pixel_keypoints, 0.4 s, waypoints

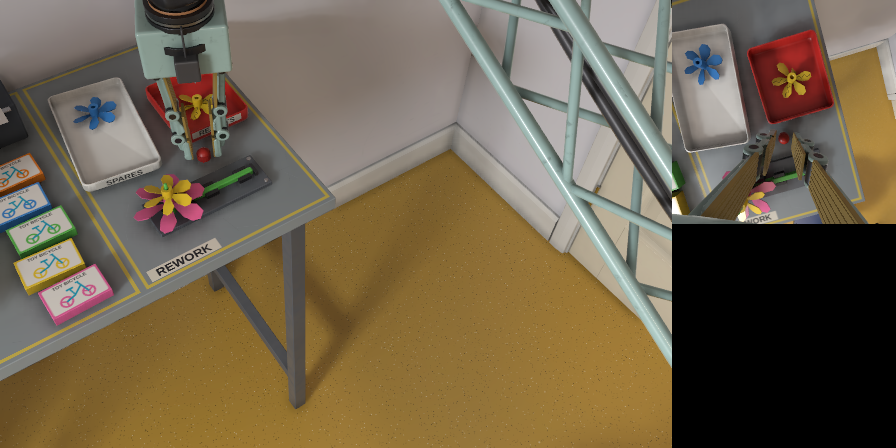R -210 -130 1145, -3 61 79, 98 -12 13, 32. Camera 871, 3 -61 -79

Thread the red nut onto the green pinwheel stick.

R358296508350384508383379508
